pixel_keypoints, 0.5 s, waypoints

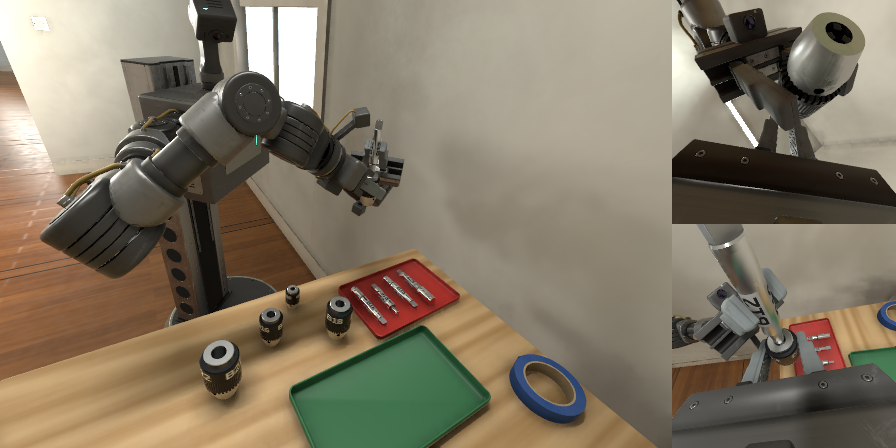R 68 -70 607, 63 29 72, 56 48 -68, 35. L 72 -138 570, -11 -23 -97, 97 20 -16, 16. Camera 520, 8 -84 -53

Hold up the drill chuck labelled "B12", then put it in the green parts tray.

R495405500526437494541452505 L537430510542396513532393509
